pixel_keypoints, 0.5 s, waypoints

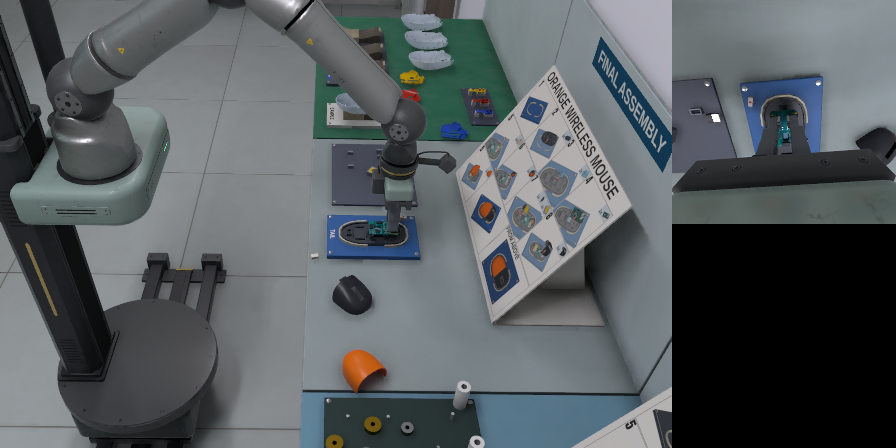R 108 -6 1220, -3 75 66, 1 66 -75, 15. Base. Camera 1648, 2 -75 -66

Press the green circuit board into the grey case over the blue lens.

R561424505554491503556506506 B500500500
